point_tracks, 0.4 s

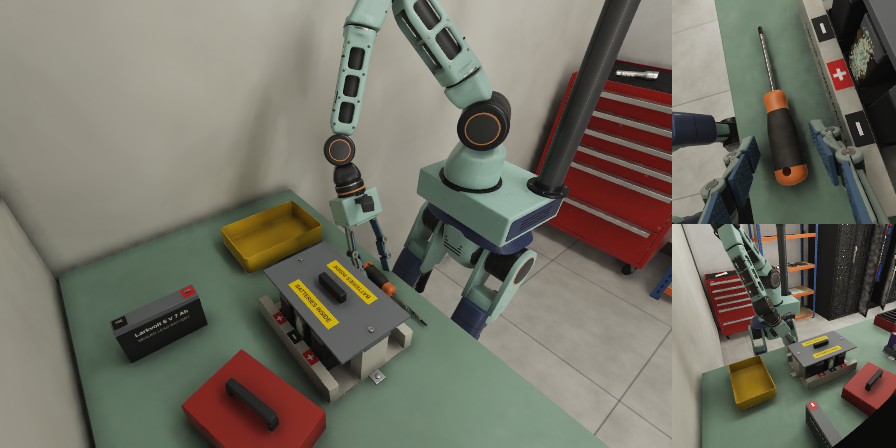R 88 102 854, 29 93 23, -80 37 -47, 58. Base. Camera 636, 0 -80 -61
0: (358.7, 219.0, 0.826)
1: (385.8, 260.5, 0.872)
2: (360.1, 274.9, 0.836)
base: (0.000, 0.000, 0.000)

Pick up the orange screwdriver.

0: (360.5, 223.4, 0.828)
1: (387.3, 264.7, 0.874)
2: (361.7, 279.2, 0.838)
